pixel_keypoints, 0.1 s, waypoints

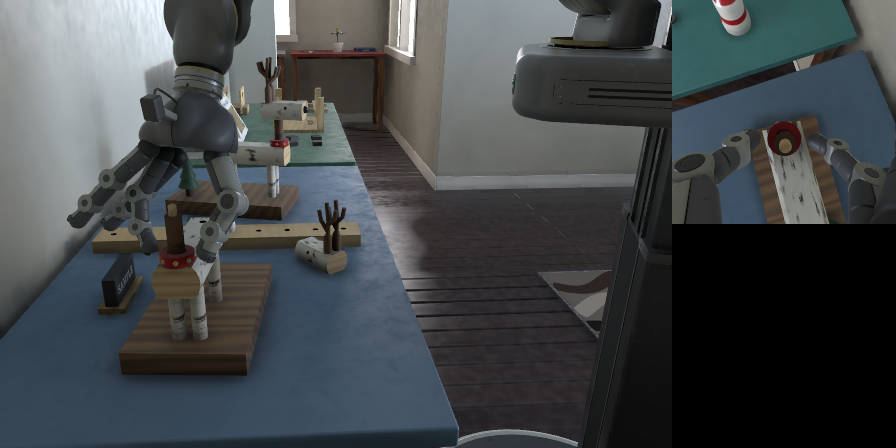R -190 18 682, -12 99 -5, -95 -10 29, 55, tips 0 -40 176, 30 123 158, 0 39 179, -30 124 158. Camera 438, 0 -93 -36

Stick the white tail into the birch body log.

R366349514378497517328487515t500500500i500501499m500500500r500500499
